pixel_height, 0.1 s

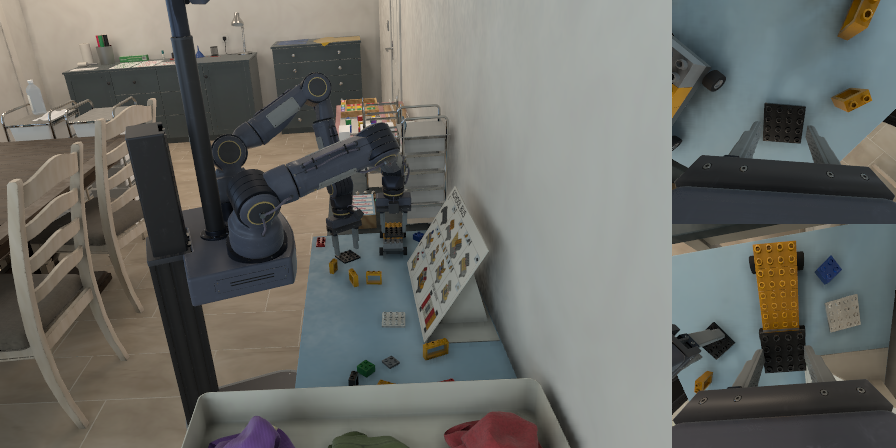R 137 778 1607, -1 100 6, 100 1 -7, 57. L -23 848 1620, 4 100 -6, -85 0 -52, 64. Base. Camera 883, -3 42 91, 100 7 0

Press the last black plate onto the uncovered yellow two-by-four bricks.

R392223098500501499489 L346247035500500500500 B500500500
